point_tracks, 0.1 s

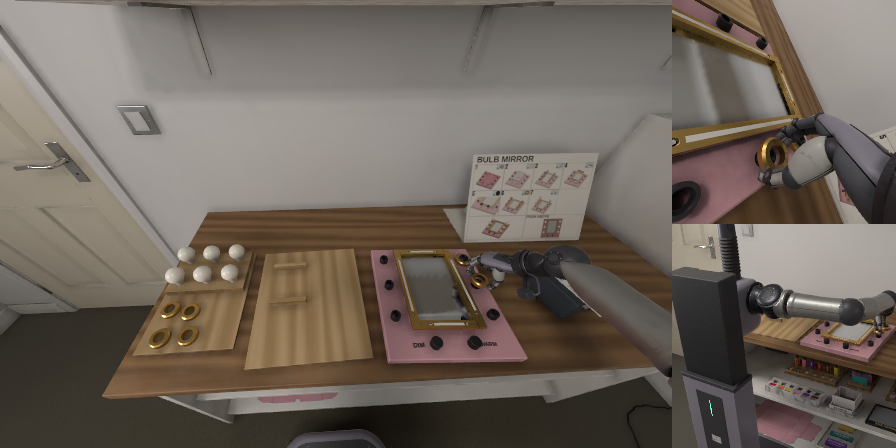R 403 152 627, 2 73 69, -51 -58 63, 42, tips 13 10 105, 20 64 106, 5 64 106, -8 34 54. Base. Head -3 43. Camera 600, 0 -73 -68
0: (499.8, 249.7, 0.545)
1: (489.4, 285.7, 0.608)
2: (469.2, 269.4, 0.647)
3: (0.013, 0.010, 0.105)
4: (0.020, 0.064, 0.106)
5: (0.005, 0.064, 0.106)
6: (-0.008, 0.034, 0.054)
base: (0.000, 0.000, 0.000)
head: (-0.050, 0.749)

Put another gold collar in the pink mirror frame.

0: (498.5, 251.8, 0.549)
1: (487.8, 286.7, 0.613)
2: (468.9, 271.4, 0.650)
3: (0.013, 0.012, 0.105)
4: (0.020, 0.063, 0.105)
5: (0.005, 0.063, 0.106)
6: (-0.008, 0.034, 0.055)
